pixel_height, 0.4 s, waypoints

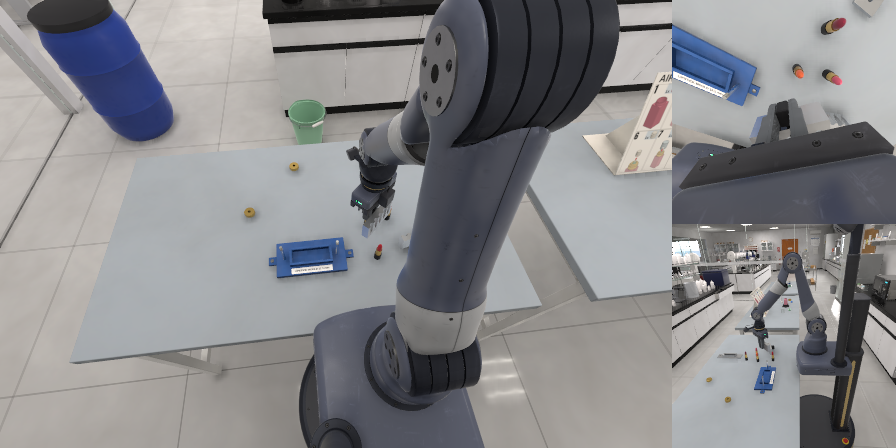R 86 606 406, 1 100 0, 63 -1 77, 16. Base. Head -7 58. Camera 735, 0 85 52, 100 0 0

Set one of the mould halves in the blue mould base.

R325219134500562500484 B500500500 E500500
